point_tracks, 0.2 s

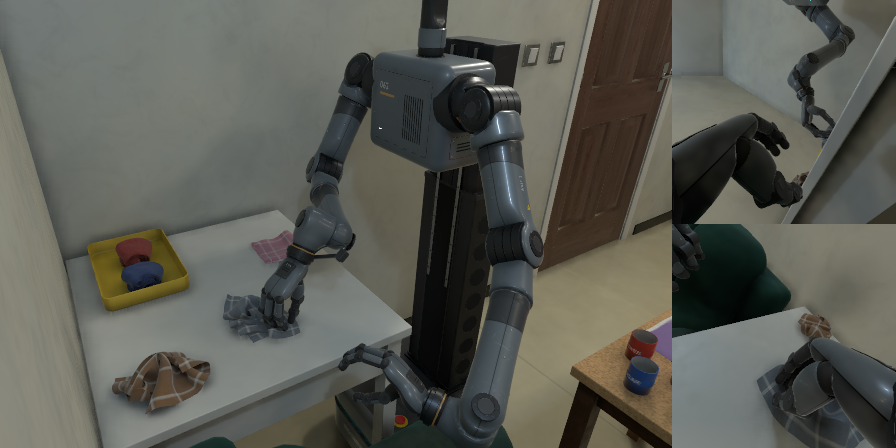R -109 214 1073, -2 90 43, -66 31 -68, 10, tips 16 34 124, 25 60 124, 6 60 125, -14 60 121. L 36 289 907, -89 25 38, 26 97 -3, 52, tips 17 -12 124, 27 -81 125, 6 -81 125, -16 -81 121. Base. Camera 1477, 0 -89 -46
0: (284.4, 273.2, 1.021)
1: (290.7, 316.7, 1.083)
2: (280.7, 322.8, 1.062)
3: (0.016, 0.034, 0.124)
4: (0.025, 0.060, 0.124)
5: (0.006, 0.060, 0.125)
6: (-0.014, 0.060, 0.121)
10: (415.4, 368.6, 0.861)
11: (359.4, 396.2, 0.906)
12: (349.3, 358.6, 0.908)
13: (0.017, -0.012, 0.124)
14: (0.027, -0.081, 0.125)
15: (0.006, -0.081, 0.125)
16: (-0.016, -0.081, 0.121)
base: (0.000, 0.000, 0.000)

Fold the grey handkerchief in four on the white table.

0: (294.9, 280.9, 0.999)
1: (301.2, 325.0, 1.061)
2: (290.0, 331.0, 1.041)
3: (0.017, 0.033, 0.123)
4: (0.024, 0.060, 0.124)
10: (415.3, 369.1, 0.861)
11: (359.3, 396.7, 0.906)
12: (349.2, 359.0, 0.908)
14: (0.026, -0.081, 0.125)
16: (-0.015, -0.081, 0.121)
